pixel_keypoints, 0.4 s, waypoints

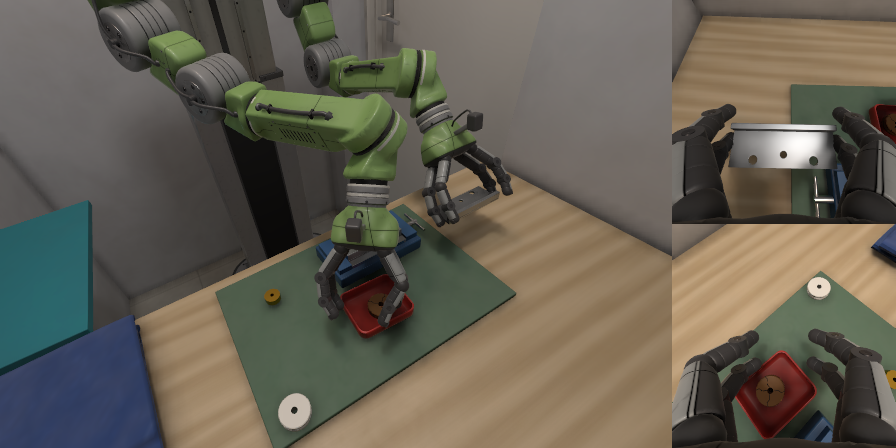R 35 122 483, -5 99 10, -97 -8 23, 55, tips 18 -35 146, 18 35 146, -18 36 146, -18 -36 147. L 242 -36 591, 42 91 -1, -86 39 -32, 108, tips 18 62 147, 18 -62 147, -18 -64 146, -18 64 146. Base. Camera 494, -9 -74 -66

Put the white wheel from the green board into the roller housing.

R470574413507708403455717370t500502500i500499500m500499500r500502501 L607375497607489499661449498t500500500i500500500m500544500r500456500 B500500500
